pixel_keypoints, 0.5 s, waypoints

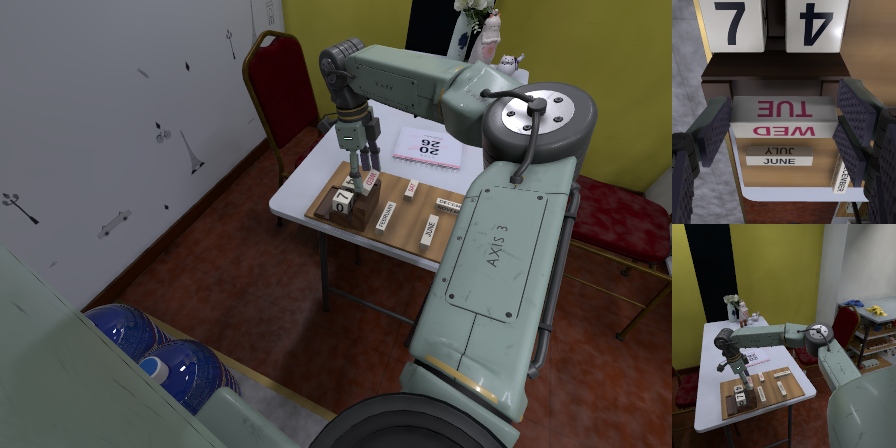R 67 -113 724, 22 71 67, 41 -69 60, 69. Base. Head 33 49. Camera 1325, 0 -66 -75

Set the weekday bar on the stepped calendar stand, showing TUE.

R511365519521451511532419503 B500500500 E501500
